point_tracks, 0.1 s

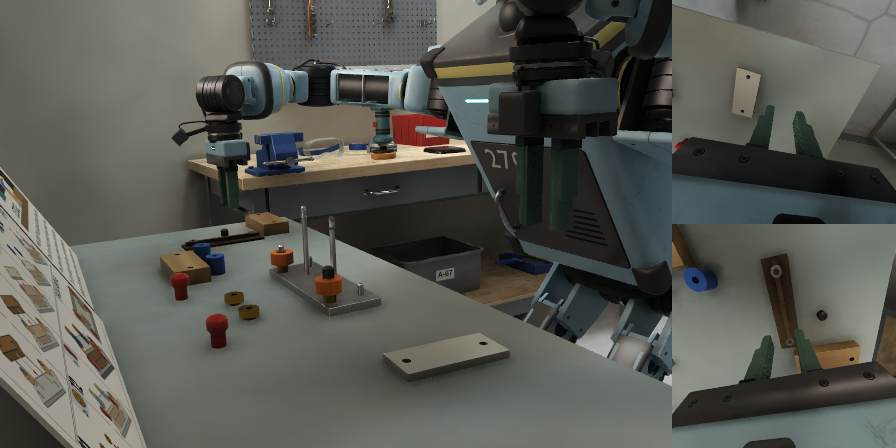R -210 -45 1225, 5 98 21, -48 -16 86, 30. L 194 -9 574, 4 98 21, 45 17 -88, 27. Base. Camera 290, -5 -98 -21
0: (223.7, 139.2, 1.200)
1: (233.3, 201.7, 1.204)
2: (225.0, 198.5, 1.247)
10: (548.2, 80.6, 0.549)
11: (564.1, 217.3, 0.553)
12: (526.4, 209.6, 0.594)
base: (0.000, 0.000, 0.000)

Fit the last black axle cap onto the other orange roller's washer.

0: (218.0, 145.5, 1.242)
1: (227.1, 206.0, 1.246)
2: (219.7, 202.6, 1.289)
10: (547.8, 80.6, 0.549)
11: (563.9, 217.3, 0.553)
12: (526.1, 209.6, 0.594)
